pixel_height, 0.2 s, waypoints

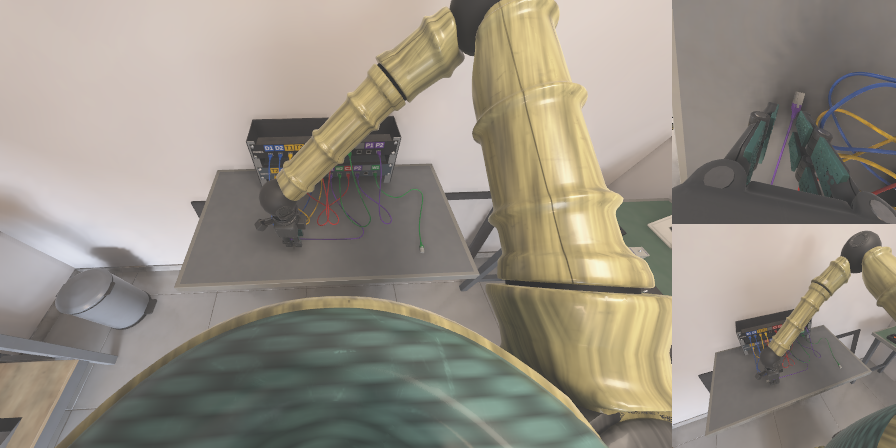R -133 636 410, 0 99 16, 3 -16 99, 26. Base. Head -3 54. Camera 675, 0 81 59, 100 0 0

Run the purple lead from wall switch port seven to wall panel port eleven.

R293234039500500500500 B500500500
